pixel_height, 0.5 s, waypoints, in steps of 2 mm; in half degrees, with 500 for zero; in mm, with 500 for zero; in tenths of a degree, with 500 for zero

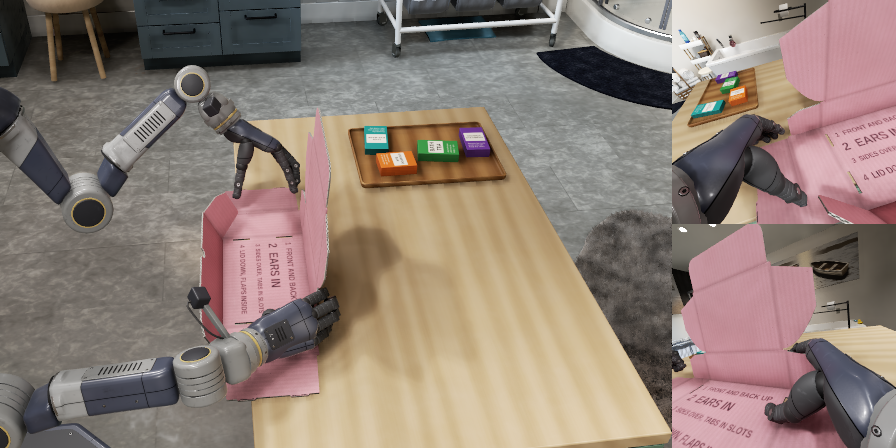R -48 892 947, 18 50 85, 90 -43 6, 65, tips 17 8 124, 20 87 125, 3 88 125, -12 90 122, -27 79 111. L -127 875 1250, 8 91 -42, -98 0 -19, 93, tips 15 7 125, 21 -101 126, 4 -101 125, -12 -102 122, -28 -101 104. Base. Camera 1783, 1 61 79, 100 -1 0

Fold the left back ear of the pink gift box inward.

R300310439499500500509t484490497i500497500m500500500r500500500l501500500 L286187453500523501499t500499500i500500500m500499500r500500500l500501500 B500500500
